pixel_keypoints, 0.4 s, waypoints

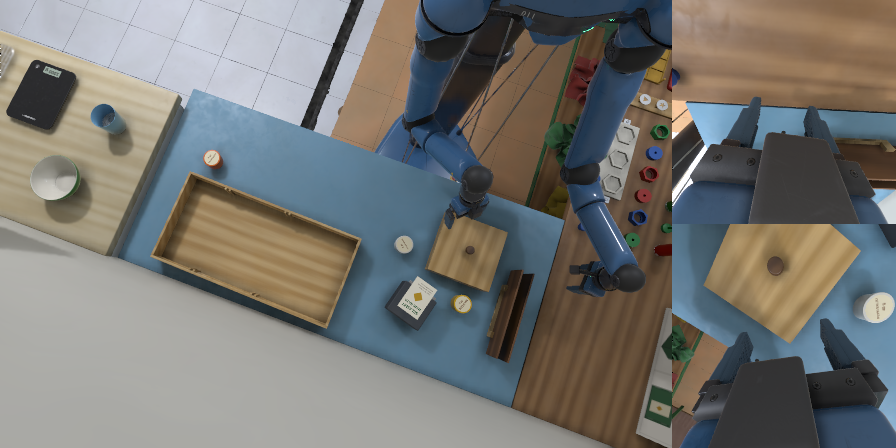R 394 -21 1240, 13 42 90, -91 40 -6, 94. L 764 176 1274, -1 15 99, -46 88 -14, 60. Base. Camera 1371, 0 -15 -99

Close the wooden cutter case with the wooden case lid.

done
